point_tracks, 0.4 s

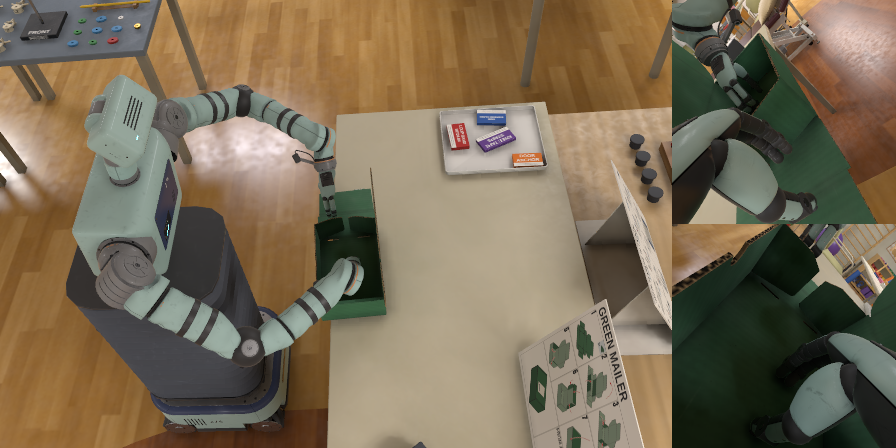R 46 152 1753, 11 59 80, 16 -81 57, 43, tips 13 12 105, 18 67 105, 4 67 105. L -21 -50 1870, 10 64 76, -19 -74 64, 43, tips 13 -12 104, 17 -67 105, 4 -67 106. Base. Camera 1519, -11 -59 -80
0: (348.0, 254.6, 1.657)
1: (350.2, 288.9, 1.735)
2: (353.6, 269.1, 1.771)
3: (0.013, 0.012, 0.105)
4: (0.018, 0.067, 0.105)
5: (0.004, 0.067, 0.105)
10: (323.1, 177.0, 1.778)
11: (326.0, 197.9, 1.890)
12: (329.9, 213.6, 1.850)
13: (0.013, -0.012, 0.104)
14: (0.017, -0.067, 0.105)
15: (0.004, -0.067, 0.106)
base: (0.000, 0.000, 0.000)

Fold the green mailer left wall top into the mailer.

0: (347.2, 254.5, 1.655)
1: (349.4, 288.8, 1.734)
2: (352.9, 269.0, 1.770)
4: (0.018, 0.068, 0.105)
10: (323.1, 177.3, 1.778)
11: (326.0, 198.2, 1.890)
12: (329.9, 213.9, 1.850)
